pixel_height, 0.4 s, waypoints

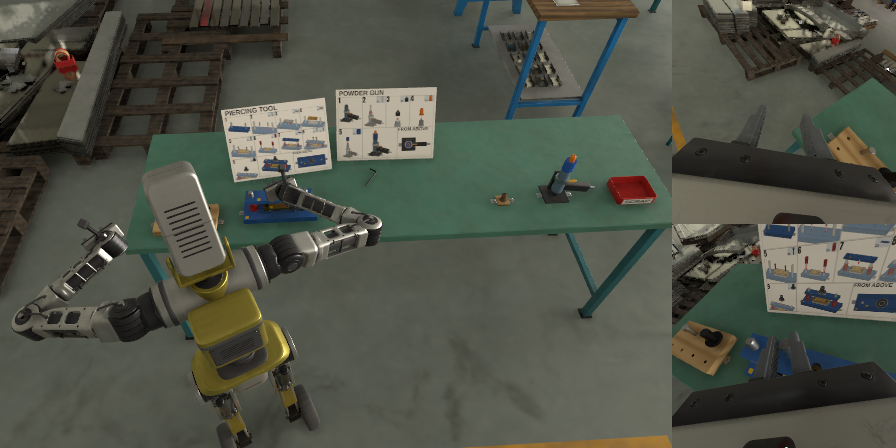R -253 1349 1238, -47 51 72, 84 0 55, 17. L -797 1272 944, -65 53 55, 64 0 76, 48. Base. Camera 1518, -1 79 61, 100 1 0

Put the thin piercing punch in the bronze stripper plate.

R271185160500500500483 L094235246 B500500500
